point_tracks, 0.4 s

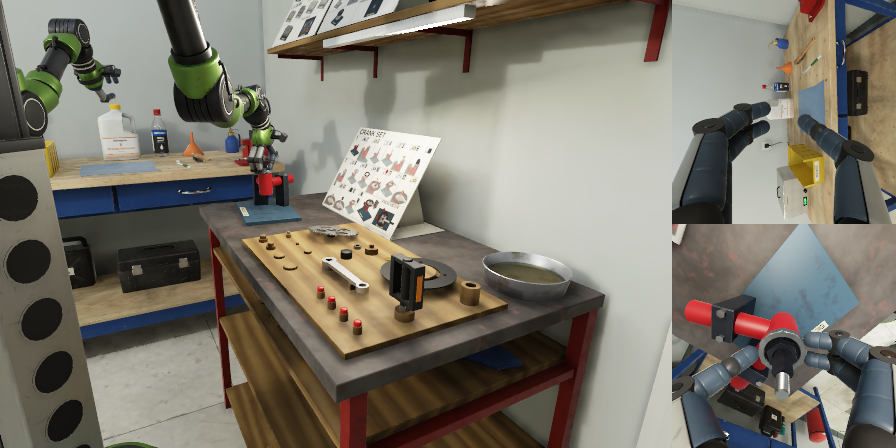R -225 -163 1314, 0 96 29, -32 28 -90, 44, tips 0 -34 131, 12 27 131, -12 27 131. L -724 -440 1333, -4 1 100, 0 100 -1, 30, tips 0 24 145, 12 -23 146, -12 -23 146. Base. Camera 1223, 1 -95 -30
0: (262.1, 133.4, 1.278)
1: (268.8, 170.2, 1.343)
2: (259.1, 173.6, 1.285)
3: (0.000, -0.034, 0.131)
4: (0.012, 0.027, 0.131)
5: (-0.012, 0.027, 0.131)
10: (89.8, 72.8, 1.213)
11: (110.5, 94.3, 1.332)
12: (110.5, 78.9, 1.333)
13: (0.000, 0.024, 0.145)
14: (0.012, -0.023, 0.146)
15: (-0.012, -0.023, 0.146)
base: (0.000, 0.000, 0.000)

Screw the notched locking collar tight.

0: (262.3, 134.3, 1.279)
1: (269.0, 171.8, 1.331)
2: (258.7, 173.7, 1.298)
3: (0.000, -0.020, 0.124)
4: (0.012, 0.020, 0.127)
5: (-0.012, 0.020, 0.127)
10: (89.8, 72.9, 1.213)
11: (110.4, 94.4, 1.332)
12: (110.4, 78.8, 1.333)
